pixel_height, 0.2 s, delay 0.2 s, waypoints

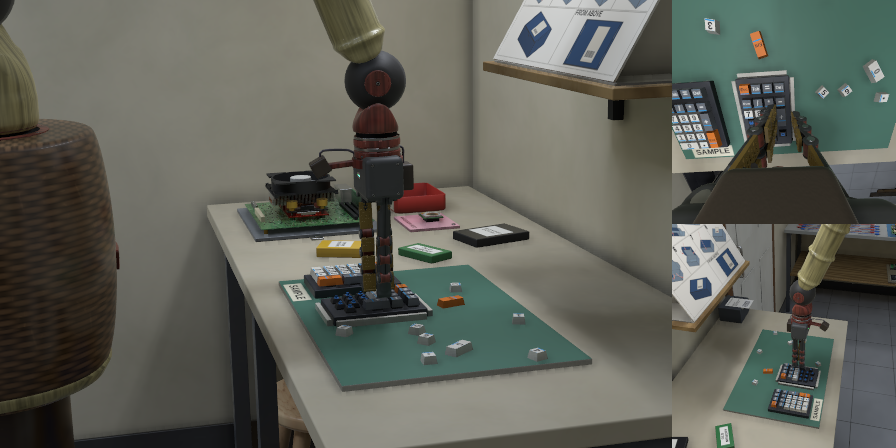R 50 417 1451, 1 100 0, 19 0 -98, 24. Base. Camera 483, -1 23 97, 100 3 0

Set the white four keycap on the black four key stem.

R402282069501518500499 B501500500
